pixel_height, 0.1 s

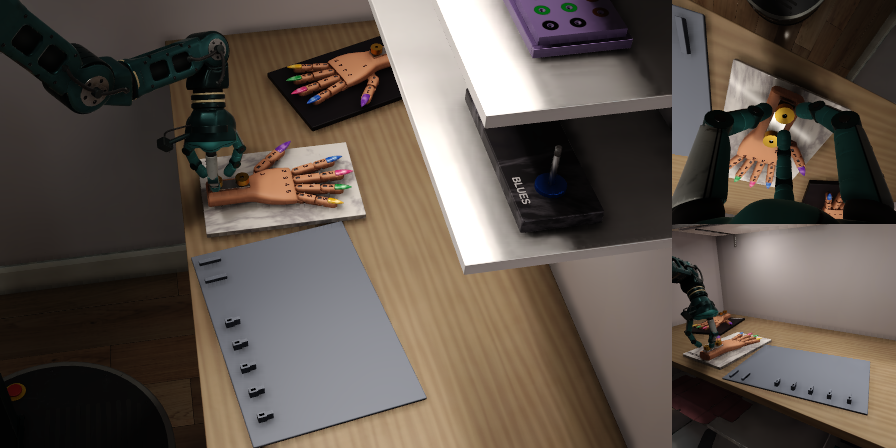R -218 1314 1398, 0 100 0, -6 0 100, 34, tips 0 -25 153, 22 13 153, -23 13 153. Base. Camera 1389, 0 72 70, 100 0 0

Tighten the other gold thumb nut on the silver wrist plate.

R214170089500500500499t500500500i500500500m500501500 B500500500
